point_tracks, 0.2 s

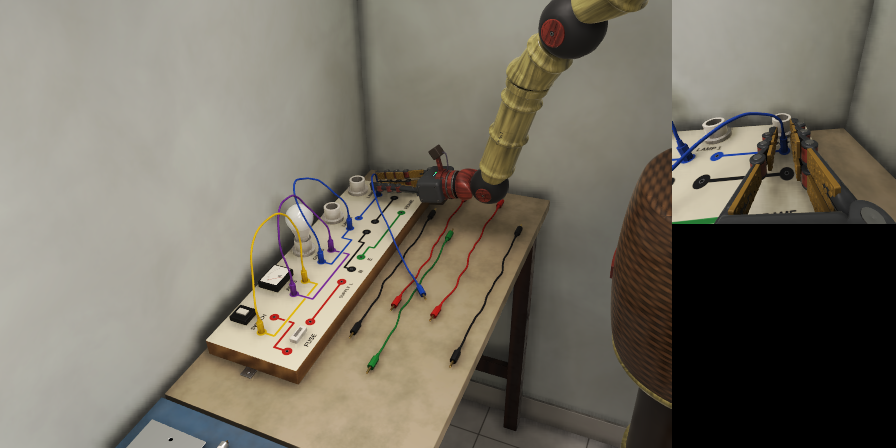R 109 -99 1597, -81 -5 58, 52 -51 68, 20. Base. Camera 878, -9 -83 -55
0: (424.2, 182.9, 1.527)
1: (376.1, 186.1, 1.583)
2: (383.9, 178.3, 1.610)
base: (0.000, 0.000, 0.000)

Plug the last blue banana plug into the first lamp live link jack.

0: (424.2, 182.4, 1.526)
1: (376.1, 185.7, 1.583)
2: (383.9, 177.9, 1.610)
